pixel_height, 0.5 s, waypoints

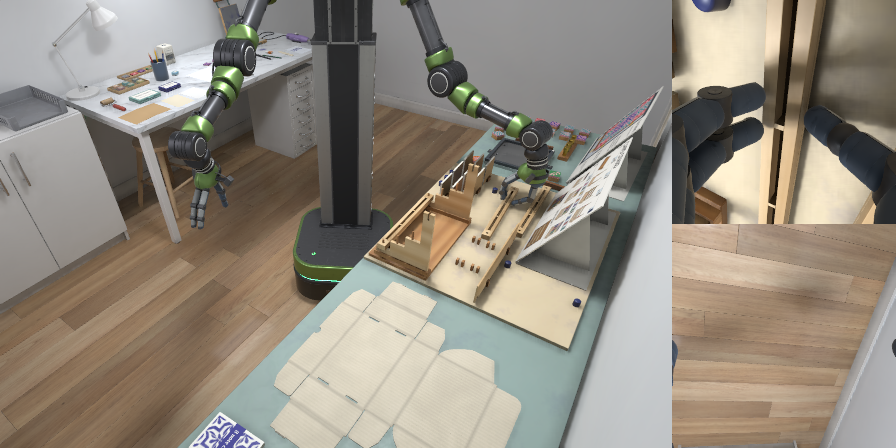R -386 777 1064, -5 98 -18, -32 -19 -93, 126, tips 0 -75 146, 12 74 147, -12 74 147. L 561 870 1239, -36 91 18, 76 40 -51, 23, tips 0 21 145, 12 -19 147, -12 -19 147. Base. Camera 914, -2 61 79, 100 3 0

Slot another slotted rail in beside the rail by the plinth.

R211212137500500500500 L503198070479500459501t500499500i500499500m500499500 B500500500
